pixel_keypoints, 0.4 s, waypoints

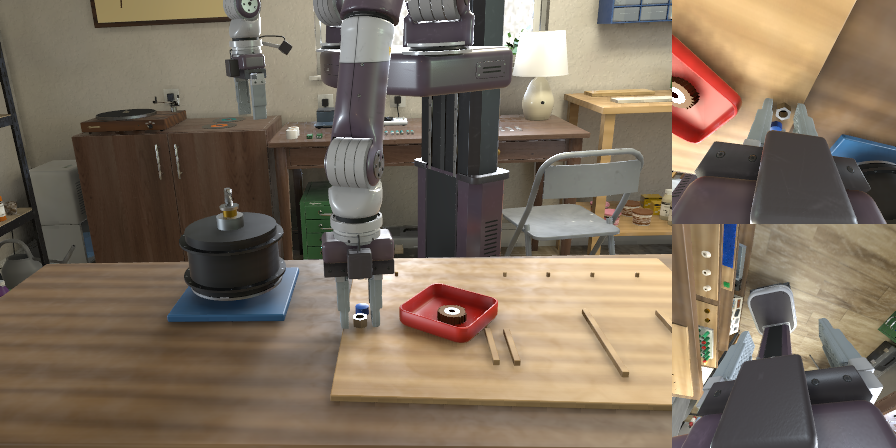R -188 -252 1278, 5 95 32, -45 -27 85, 94. L 34 131 816, 5 94 33, -100 6 -2, 33. Base. Camera 412, -4 -95 -32

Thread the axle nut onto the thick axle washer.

R411248501424335501408327501 L520518501515636501530635499 B500500499
